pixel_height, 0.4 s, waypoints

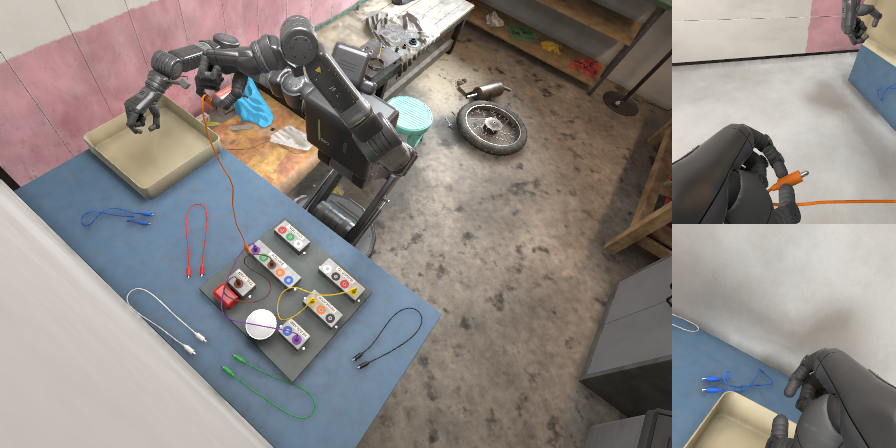R -483 915 846, -7 90 -42, -58 -38 -72, 11, tips 18 29 106, 17 65 108, 6 43 74, -10 40 66, -22 39 60. L -190 534 585, -47 59 -66, 84 7 -54, 1, tips 19 -35 106, 20 -57 108, 6 -45 63, -10 -43 56, -22 -42 51. Base. Camera 1103, 11 85 52, 99 -13 0

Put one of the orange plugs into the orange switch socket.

R144132188500500500501t500500500i500500500m500501499r500500500l500500500 L209084556499491500499t501491496i500508495m500500500r500501500l501500500 B500500500
